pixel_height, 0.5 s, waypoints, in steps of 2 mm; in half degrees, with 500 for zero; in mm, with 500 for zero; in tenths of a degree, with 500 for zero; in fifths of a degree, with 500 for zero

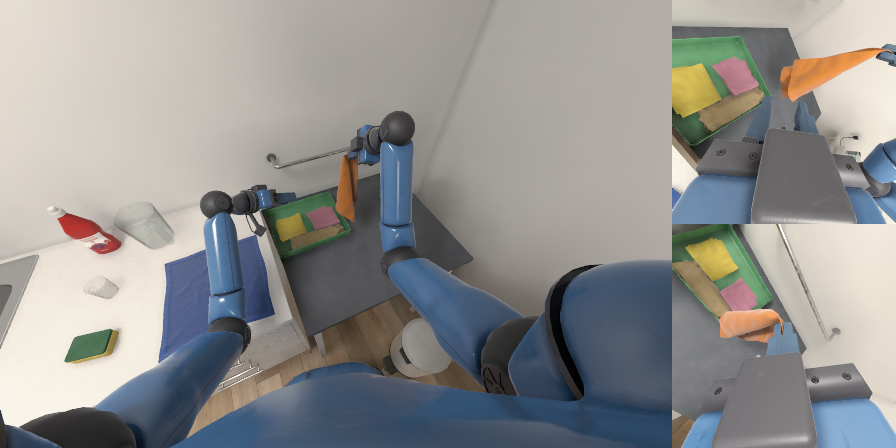R 53 421 602, -36 71 60, 1 -64 76, 2. L -157 527 516, 64 49 59, 74 -60 -31, 36. Base. Head -10 52. Camera 1630, 0 79 61, 100 0 0

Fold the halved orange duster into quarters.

R353150609503488483499 L291202542530512500500 B500500500
